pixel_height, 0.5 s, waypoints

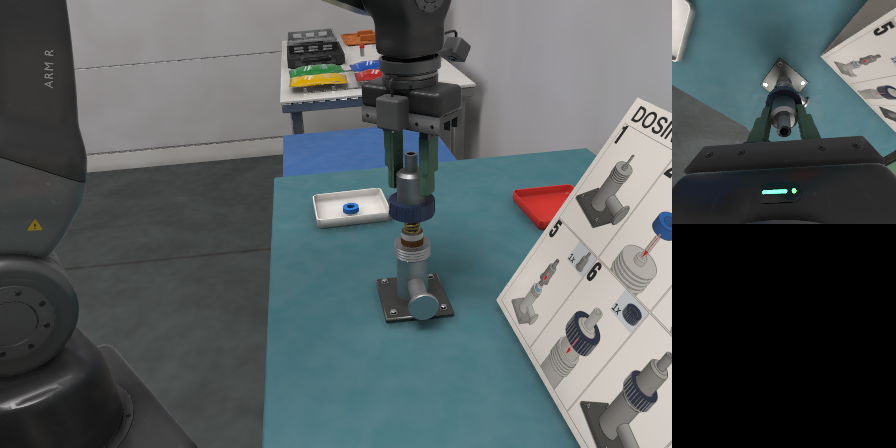R 73 284 668, 0 100 0, 74 0 -67, 36. Camera 461, -3 45 89, 100 7 0

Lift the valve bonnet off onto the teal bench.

R408165170500500500491
